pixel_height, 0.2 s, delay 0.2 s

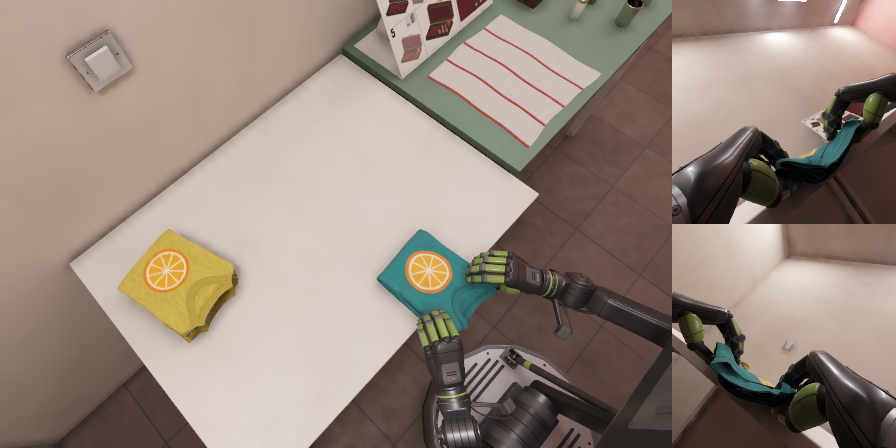R 268 919 280, -88 44 16, -44 -90 8, 12, tips 15 32 124, 21 58 125, 4 59 125, -12 58 122, -28 60 109. L 183 919 191, -14 45 88, 9 89 -44, 12, tips 15 -32 124, 21 -58 126, 4 -59 125, -13 -58 122, -28 -60 109. Base. Camera 942, -4 91 42, 100 4 0

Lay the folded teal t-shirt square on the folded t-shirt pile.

R473279021500500498488t500507500i500492500m500491500r500492500l500492500 L437319019498500500488t500491500i500512499m500508500r500510500l501508500 B500500500
